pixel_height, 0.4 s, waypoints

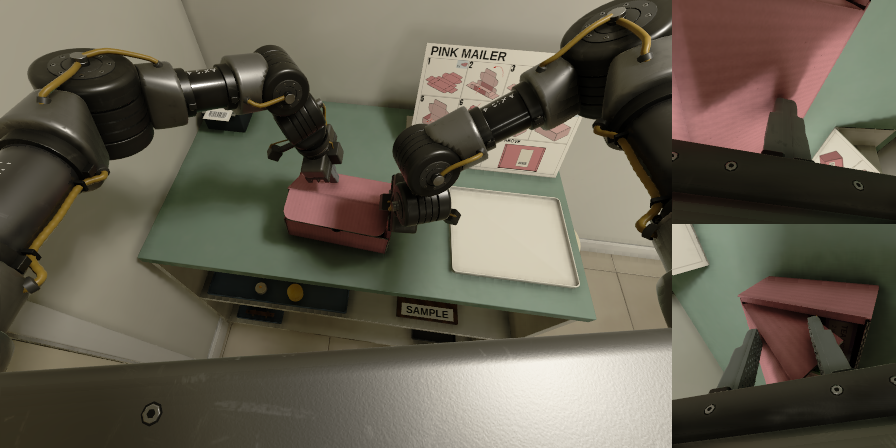R 128 606 393, -3 85 52, -7 52 -85, 47. L -6 592 460, 28 95 12, 15 -16 98, 0. Base. Camera 729, 0 87 49, 100 0 0

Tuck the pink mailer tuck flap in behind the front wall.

R403206132498501500462 L332177135500500500500 B500500500
